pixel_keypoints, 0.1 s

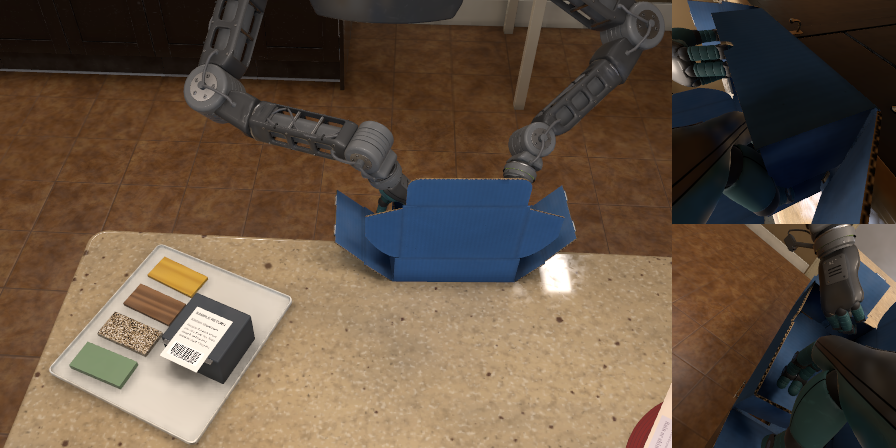R 127 -2 1493, -19 67 72, 98 16 10, 52, tips 15 13 124, 24 80 125, 6 80 125, -10 40 66. L 338 49 1440, 24 95 -22, 97 -24 4, 0, tips 12 -40 123, 22 -52 124, 6 -51 125, -10 -43 56. Base. Camera 1150, -2 -68 -74

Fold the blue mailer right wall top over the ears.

R577417483546478485577485484t500500500i500500500m500500500r500500500 L654453504676537503666540503t510462478i498516492m498521487r500500500 B500500500
